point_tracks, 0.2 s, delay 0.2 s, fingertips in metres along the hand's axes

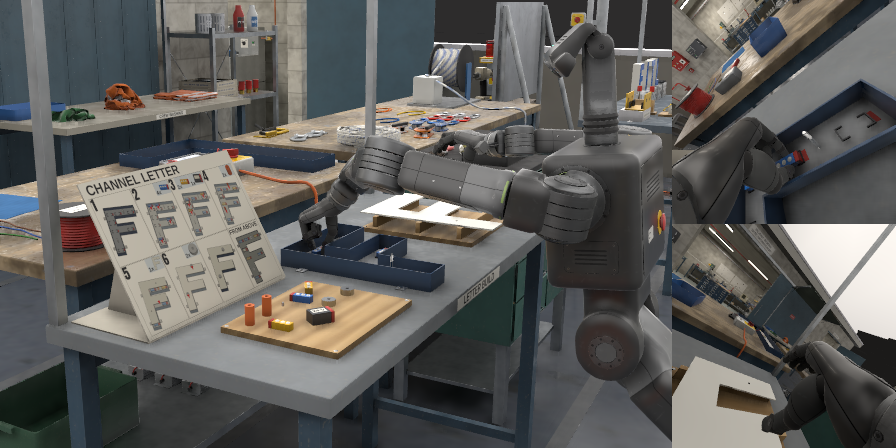R 290 -155 2188, -43 62 66, -50 -77 39, 86, tips 15 -4 124, 21 98 125, 4 97 125, -12 98 122, -28 98 106. L -40 59 1978, -2 96 28, 89 15 -43, 2, tips 15 -34 123, 16 -58 125, 7 -45 63, -11 -43 56, -22 -42 51. Base. Camera 566, 1 -97 -25
0: (472.8, 130.6, 2.109)
1: (459.3, 178.2, 2.167)
2: (436.4, 147.5, 2.209)
3 thumb: (0.015, -0.004, 0.124)
4 index: (0.021, 0.098, 0.125)
5 middle: (0.004, 0.097, 0.125)
6 ring: (-0.012, 0.098, 0.122)
7 little: (-0.028, 0.098, 0.106)
10: (318.5, 198.3, 1.944)
11: (321.9, 249.0, 1.973)
12: (313.5, 247.5, 1.983)
13 thumb: (0.015, -0.034, 0.123)
14 index: (0.016, -0.058, 0.125)
15 middle: (0.007, -0.045, 0.063)
16 ring: (-0.011, -0.043, 0.056)
17 little: (-0.022, -0.042, 0.051)
base: (0.000, 0.000, 0.000)

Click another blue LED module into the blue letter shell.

0: (471.0, 130.9, 2.111)
1: (457.8, 178.5, 2.170)
2: (434.8, 147.9, 2.212)
4 index: (0.021, 0.097, 0.125)
10: (317.7, 196.3, 1.945)
11: (321.2, 247.1, 1.973)
12: (313.6, 245.9, 1.981)
13 thumb: (0.021, -0.075, 0.100)
14 index: (0.025, -0.017, 0.098)
15 middle: (0.007, -0.045, 0.062)
16 ring: (-0.010, -0.043, 0.057)
17 little: (-0.021, -0.042, 0.051)
